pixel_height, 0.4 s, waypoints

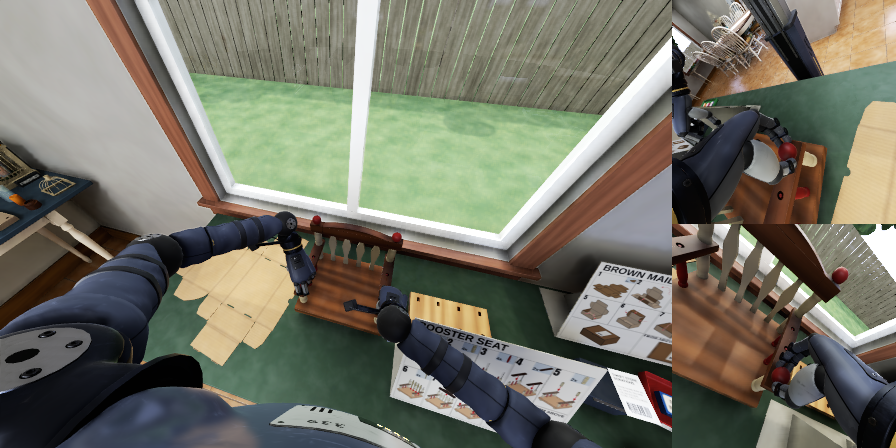R 142 702 261, 0 100 0, 31 0 95, 20, tips 15 29 124, 24 64 125, 5 65 125, -10 41 57, -22 41 52. L -120 702 336, 0 100 0, -42 0 91, 23, tips 15 -28 124, 23 -66 125, 6 -67 125, -10 -41 57, -22 -41 52. Base. Head 14 49. Camera 877, 0 76 65, 100 0 0

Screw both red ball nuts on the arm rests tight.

R381307175500527500485t501524491i498490497m501488496r499501499l500501499 L299284175500500500485t501490498i499504499m500504499r499499499l500499499 B500500500 E500500
